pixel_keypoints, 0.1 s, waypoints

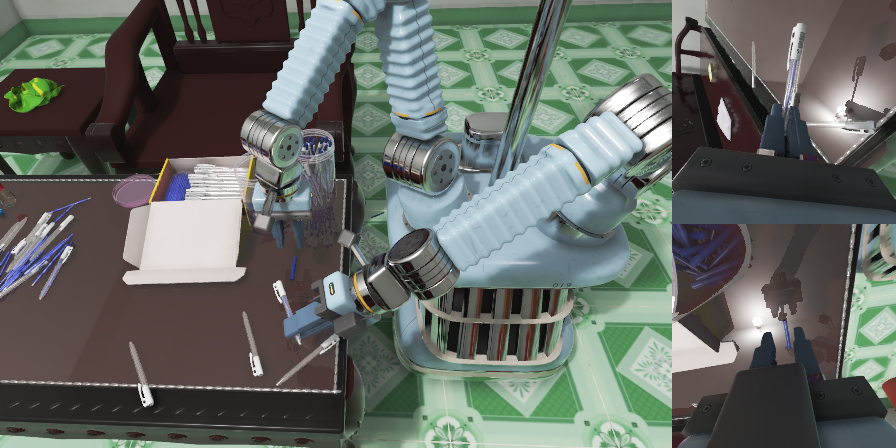R -85 28 813, 5 70 71, 100 -2 -5, 26. L -60 157 658, -78 47 41, 61 42 68, 8. Camera 672, -4 -68 -73

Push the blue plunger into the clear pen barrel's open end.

R448465529445529532468529531 L526602502467656496459651504
